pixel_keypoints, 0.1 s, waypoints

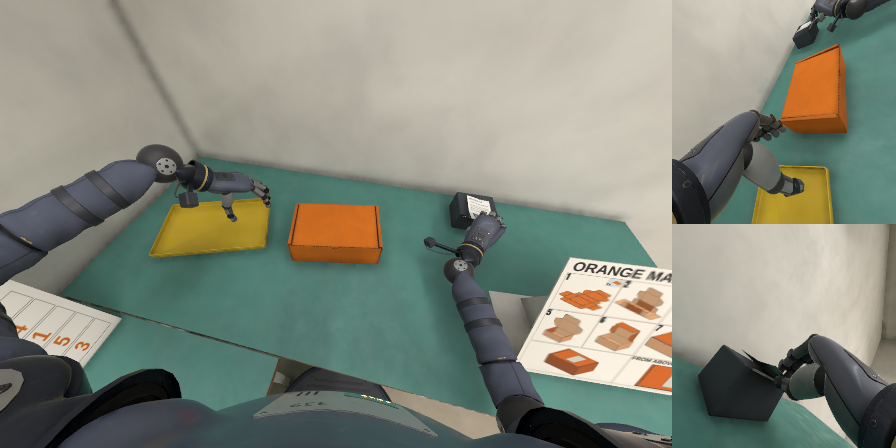R 459 -13 704, 58 -23 78, 30 -83 -47, 0, tips 15 40 124, 21 54 125, 4 53 125, -12 52 122, -28 51 109. L -235 -39 614, 5 59 80, -84 46 -29, 80, tips 15 0 124, 21 -94 126, 4 -94 126, -13 -95 122, -28 -96 107. Base. Head 5 52. Camera 630, 0 -62 -78

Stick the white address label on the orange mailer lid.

R649492424649484436653476436t500505498i499495499m500497499r500499500l500498500 L396428500396491497432465502t500500500i500500500m500500500r500500500l500500500 B500500500 E501500
